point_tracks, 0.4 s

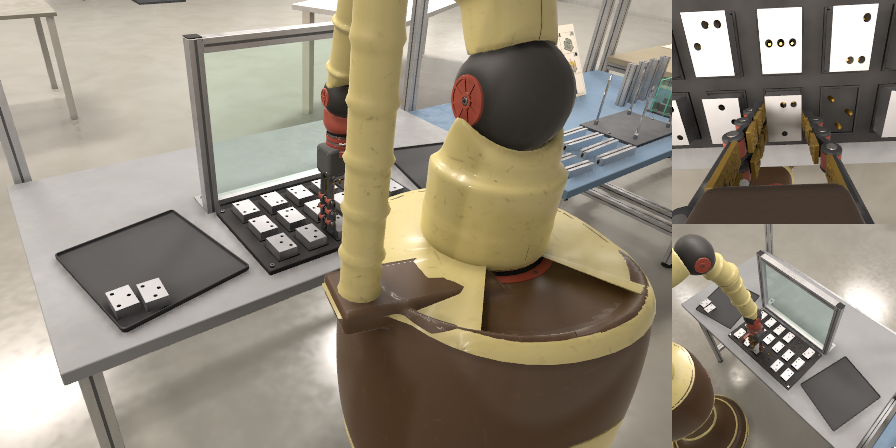R 6 -12 1143, -3 85 53, 83 -28 49, 41. Base. Camera 648, 4 -84 -54
0: (339.7, 168.3, 1.080)
1: (326.3, 221.2, 1.129)
2: (349.1, 213.7, 1.158)
base: (0.000, 0.000, 0.000)

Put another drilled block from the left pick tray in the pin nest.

0: (339.4, 168.9, 1.081)
1: (323.9, 222.5, 1.127)
2: (350.9, 213.5, 1.162)
